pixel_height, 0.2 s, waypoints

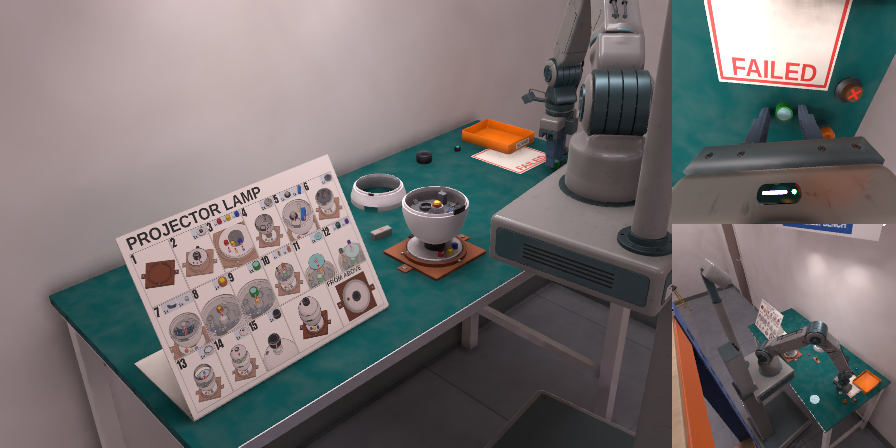R 511 768 1690, 0 100 -1, 64 1 77, 40. Base. Camera 790, -2 48 88, 100 5 0

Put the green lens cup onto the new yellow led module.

R553160017500500500500 B500500500
